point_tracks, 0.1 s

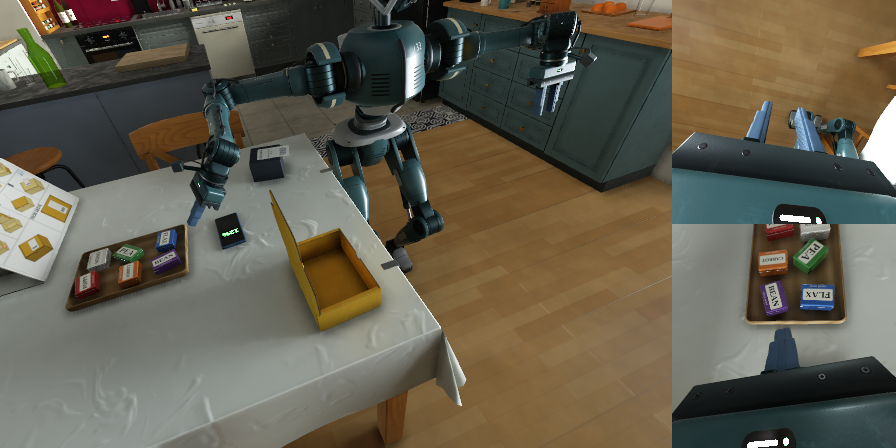R -383 -9 877, -50 81 30, -53 -56 64, 0. L 604 -334 951, 15 82 55, -93 31 -20, 33. Base. Camera 1392, -9 -75 -66
0: (209.3, 181.6, 0.842)
1: (192.8, 221.8, 0.871)
2: (190.9, 217.6, 0.884)
10: (552.0, 62.9, 0.886)
11: (535.9, 110.2, 0.946)
12: (550.7, 105.8, 0.957)
base: (0.000, 0.000, 0.000)

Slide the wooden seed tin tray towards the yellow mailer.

0: (196.2, 190.7, 0.848)
1: (177.1, 228.7, 0.876)
2: (176.5, 223.6, 0.893)
10: (552.0, 63.1, 0.886)
11: (535.9, 110.3, 0.946)
12: (550.7, 106.0, 0.957)
